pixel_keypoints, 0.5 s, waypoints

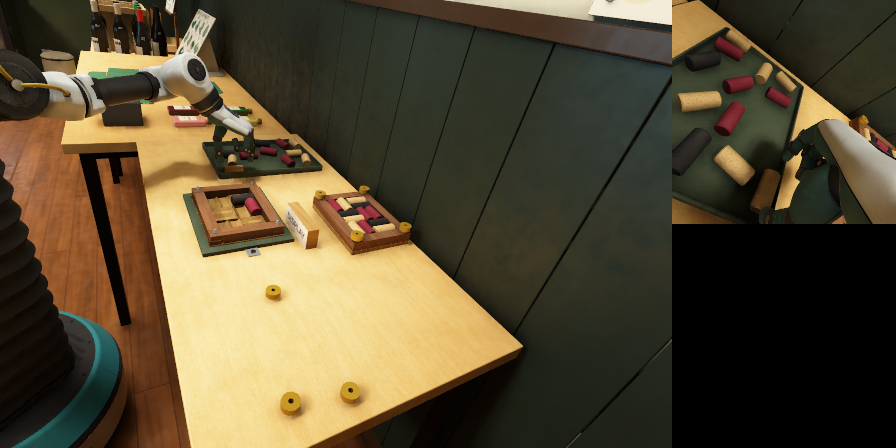R -251 -167 905, -14 84 53, 91 -10 41, 37, tips 15 11 124, 15 82 126, 6 43 74, -10 40 66, -22 39 59. Base. Camera 430, 15 -83 -53

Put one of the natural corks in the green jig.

R400339506386409505412408508t500500500i500500500m500500500r500500500l500500499 B500500500
